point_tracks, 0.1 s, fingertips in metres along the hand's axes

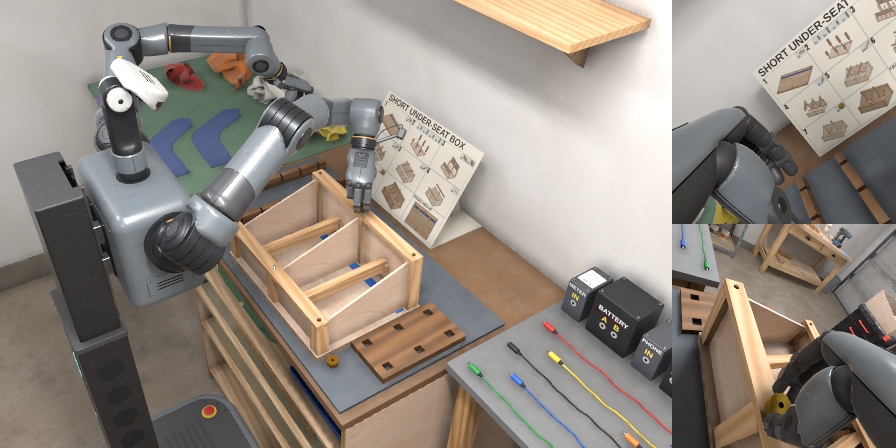R 70 -51 1639, -1 78 63, -20 61 -77, 20, tips 17 27 123, 25 64 124, 6 63 124, -14 43 56. L -101 -309 1862, 0 78 62, -83 34 -43, 54, tips 17 13 122, 24 -58 126, 6 -57 124, -12 -33 68. Base. Camera 1196, 1 -78 -62
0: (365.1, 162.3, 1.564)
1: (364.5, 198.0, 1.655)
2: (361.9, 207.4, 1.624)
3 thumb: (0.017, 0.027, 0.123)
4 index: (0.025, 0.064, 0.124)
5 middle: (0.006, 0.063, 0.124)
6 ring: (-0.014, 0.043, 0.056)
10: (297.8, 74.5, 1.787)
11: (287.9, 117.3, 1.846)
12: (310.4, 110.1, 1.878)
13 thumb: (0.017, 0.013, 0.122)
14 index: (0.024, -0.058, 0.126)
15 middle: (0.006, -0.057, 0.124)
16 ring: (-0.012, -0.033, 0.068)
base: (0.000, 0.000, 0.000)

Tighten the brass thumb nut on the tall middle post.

0: (365.0, 162.2, 1.564)
1: (363.9, 199.6, 1.649)
2: (362.3, 205.6, 1.630)
3 thumb: (0.018, 0.032, 0.122)
4 index: (0.025, 0.061, 0.124)
5 middle: (0.006, 0.061, 0.123)
6 ring: (-0.013, 0.043, 0.056)
14 index: (0.024, -0.057, 0.126)
15 middle: (0.006, -0.058, 0.124)
16 ring: (-0.013, -0.034, 0.068)
